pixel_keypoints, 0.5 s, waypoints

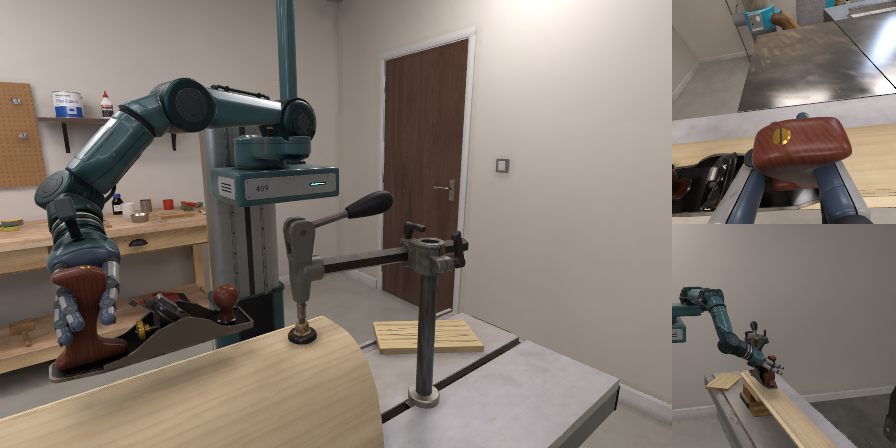R -273 102 427, 54 61 -57, -82 23 -53, 20, tips 0 -8 130, 10 20 132, -10 35 132. Camera 1343, -1 -98 -21

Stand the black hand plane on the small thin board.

R282450451296544404274551436t500556459i500457485m500439482
